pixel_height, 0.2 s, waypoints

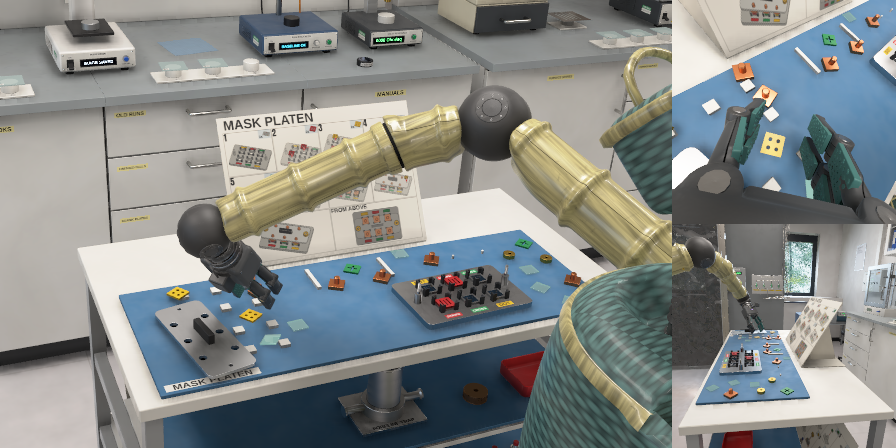R -92 896 1467, 32 77 55, 86 0 -51, 54. Camera 963, 3 46 89, 100 -6 0

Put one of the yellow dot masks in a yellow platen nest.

R253289063500499500500
